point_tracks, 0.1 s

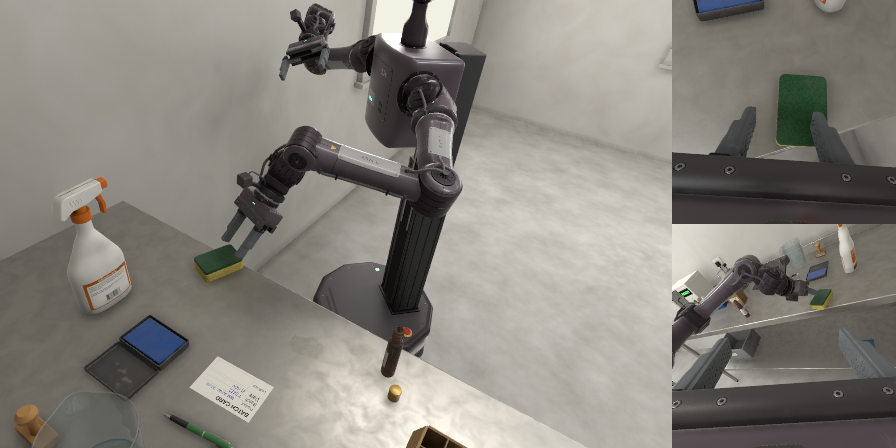R -95 -429 1182, -12 80 -58, -93 11 35, 110. L -228 46 950, -58 81 11, -61 -52 60, 56. Camera 699, 10 -80 -59
0: (307.7, 45.0, 1.252)
1: (322.3, 63.4, 1.160)
2: (280.3, 74.7, 1.205)
10: (263.5, 200.0, 0.937)
11: (225.7, 234.4, 0.973)
12: (241.5, 253.0, 0.928)

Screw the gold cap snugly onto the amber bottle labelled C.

0: (308.2, 45.1, 1.251)
1: (322.7, 63.5, 1.159)
2: (280.7, 74.7, 1.204)
10: (285.8, 206.4, 0.915)
11: (248.6, 243.0, 0.947)
12: (259.3, 256.7, 0.915)
